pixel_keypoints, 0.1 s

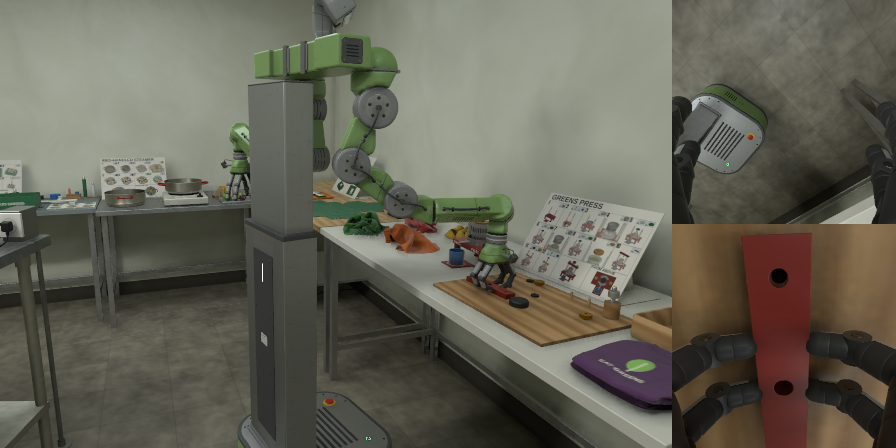R 481 202 1510, -1 98 21, -92 7 -38, 29, tips 19 -23 129, 18 21 130, -18 22 130, -18 -23 130. L -396 -122 2061, -1 98 21, 36 -20 91, 126, tips 18 74 147, 18 -74 147, -18 -74 147, -18 74 147. Base. Camera 530, 1 -98 -22

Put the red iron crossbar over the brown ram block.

R658537500659592498650594501t500507497i500486493m500486493r500515493 L404413500 B500500500
